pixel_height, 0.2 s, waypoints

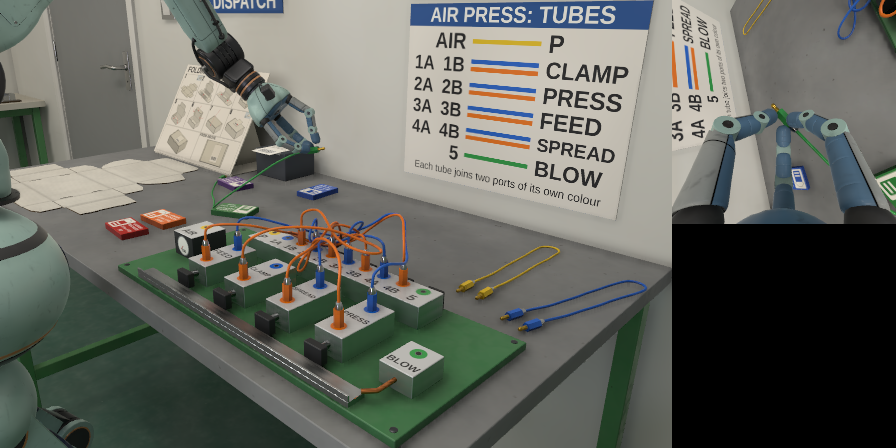R -57 250 1178, 71 68 -19, -66 73 16, 11, tips 0 -17 147, 10 7 145, -10 5 145. Base. Camera 406, 0 34 94, 100 0 0

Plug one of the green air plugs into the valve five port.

R307143156500500500489t500500500i489498495m511498495 B493466500
